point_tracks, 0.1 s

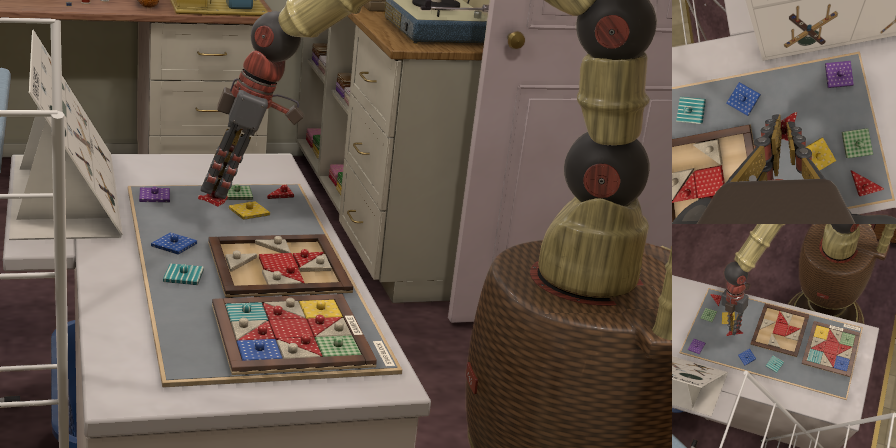R -207 -70 1936, -39 86 34, -9 -40 91, 9. Camera 795, 8 -92 -39
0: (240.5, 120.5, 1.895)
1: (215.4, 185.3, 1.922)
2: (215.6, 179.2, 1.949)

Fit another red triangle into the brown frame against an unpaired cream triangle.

0: (245.7, 125.2, 1.864)
1: (219.1, 189.3, 1.898)
2: (222.2, 183.5, 1.924)
